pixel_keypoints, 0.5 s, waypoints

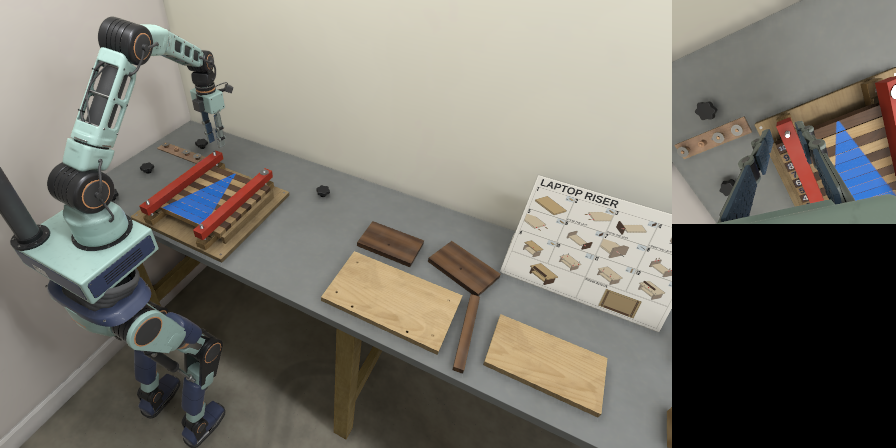R -428 -303 1553, -1 74 68, 81 41 -43, 42. Base. Camera 991, 2 -73 -68

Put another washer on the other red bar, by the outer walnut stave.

R342316553344357549356363552 B500500500
